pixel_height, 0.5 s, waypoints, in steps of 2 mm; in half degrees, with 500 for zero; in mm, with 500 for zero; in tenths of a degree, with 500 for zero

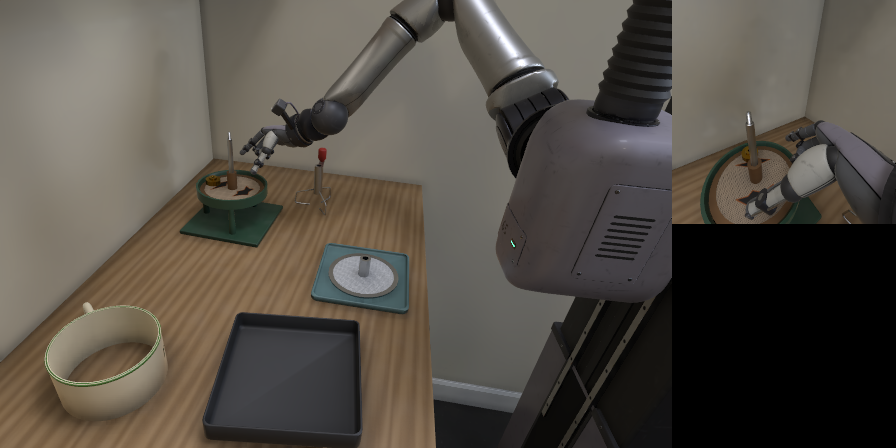R -155 358 816, -65 71 -28, -39 0 92, 60, tips 12 -10 103, 13 89 104, 5 37 64, -8 34 55. Base. Camera 1359, 4 52 85, 100 -7 0

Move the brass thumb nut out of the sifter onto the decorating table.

R238169490500500500471t500522501i500479501m500500498r500500500 B500500500
